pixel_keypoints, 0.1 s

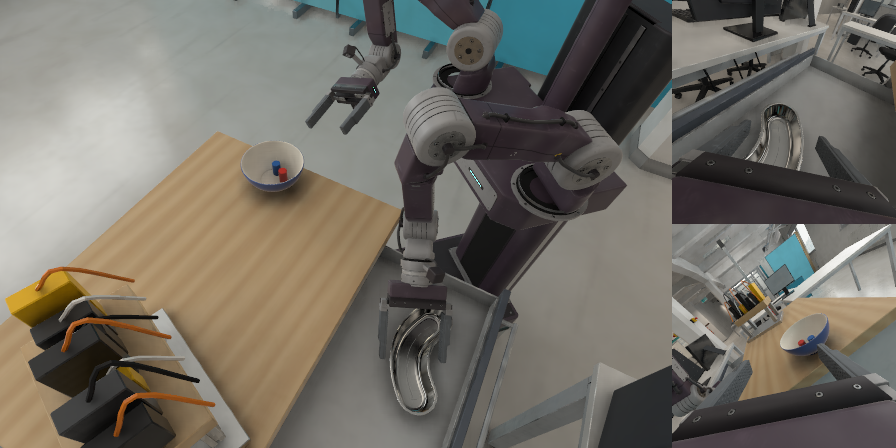R -20 -241 973, -57 77 -29, -71 -27 65, 110. L 155 262 813, -6 100 1, -100 -6 1, 110. Camera 1584, 3 -60 -80

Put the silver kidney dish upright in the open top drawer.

R518301500510355500473346500 L583578465546666464611672464
